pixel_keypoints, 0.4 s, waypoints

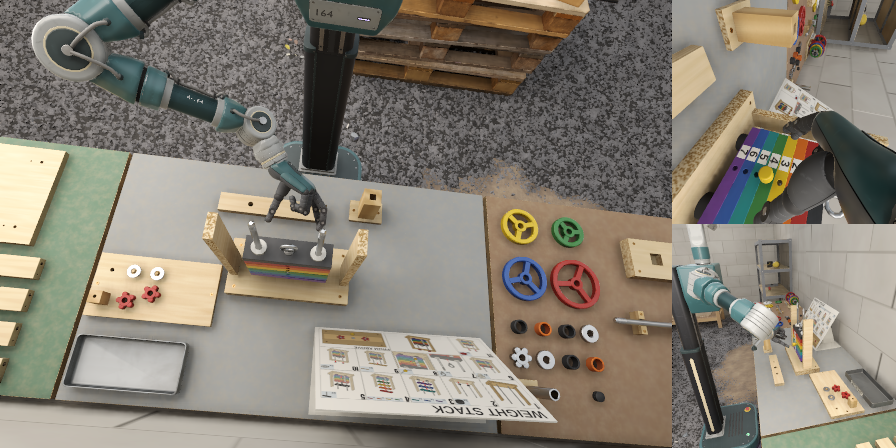R -95 -7 836, -15 96 25, 99 14 5, 96, tips 15 -12 123, 24 106 124, 6 105 126, -10 40 66, -22 39 59. Base. Camera 933, 10 -34 -93

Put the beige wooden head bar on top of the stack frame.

R465416500436485513477499503t500513501i500486501m500487500r500500500l500500499 B500500500
